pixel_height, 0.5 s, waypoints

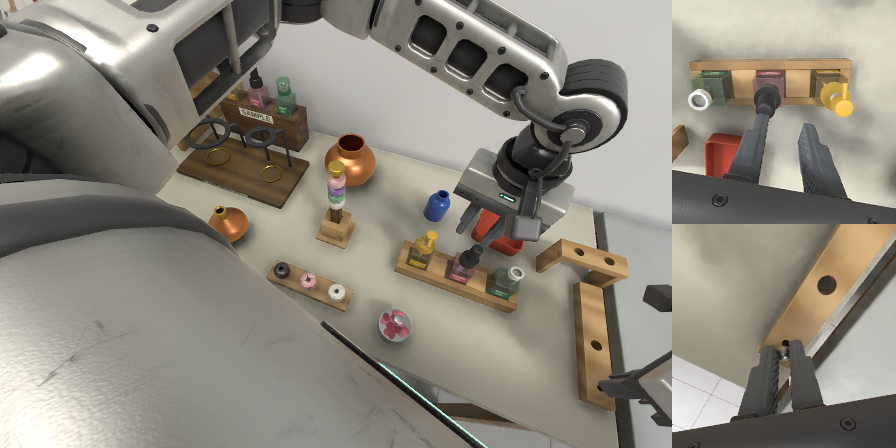R 396 448 21, 0 100 0, 92 0 38, 11. L 211 357 217, 0 100 0, -81 0 59, 28. Base. Head 37 57. Camera 502, 0 84 54, 100 0 0

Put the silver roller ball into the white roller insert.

R570299122500500500497 L414160195500430500500 B500500500
